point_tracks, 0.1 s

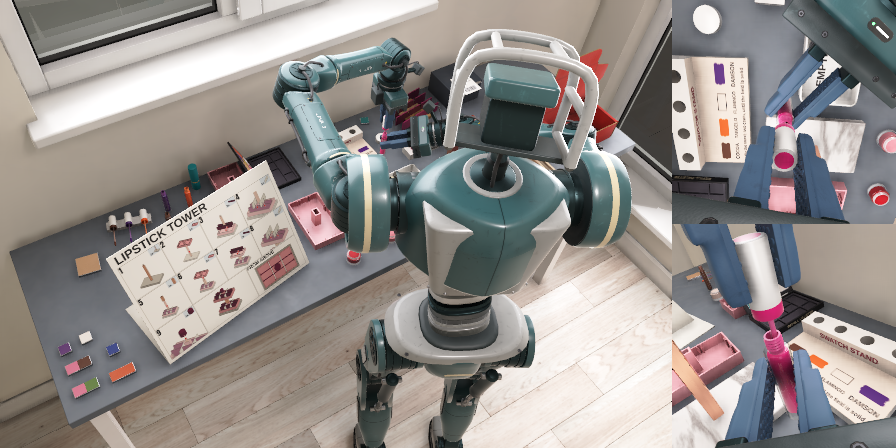R 131 -221 1714, -96 12 24, 5 -80 60, 16. L 131 -267 1656, -3 62 79, 37 74 -56, 16. Base. Camera 1366, 2 -60 -80
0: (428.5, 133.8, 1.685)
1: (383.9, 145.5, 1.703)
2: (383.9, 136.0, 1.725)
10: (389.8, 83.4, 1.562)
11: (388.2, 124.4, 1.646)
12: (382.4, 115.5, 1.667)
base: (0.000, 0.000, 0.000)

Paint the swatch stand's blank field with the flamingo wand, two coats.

0: (428.6, 134.2, 1.685)
1: (383.9, 144.0, 1.707)
2: (383.9, 138.5, 1.720)
10: (390.0, 82.7, 1.560)
11: (387.0, 121.4, 1.650)
12: (383.8, 116.3, 1.661)
